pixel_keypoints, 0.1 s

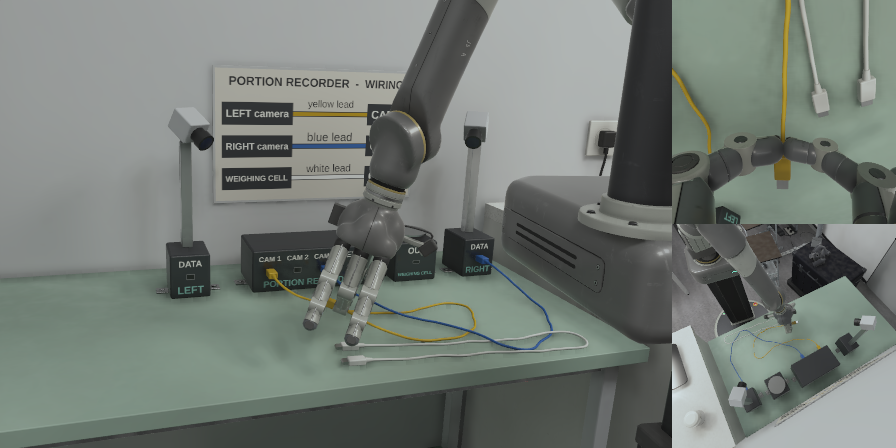R 9 130 1009, -33 92 22, -14 18 -97, 0, tips 0 -12 158, 30 121 160, 0 9 160, -30 117 163. Camera 1225, 4 -97 -25

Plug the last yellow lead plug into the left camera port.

R510511495487613500484618501t500503498i500500500m500494496r500500500
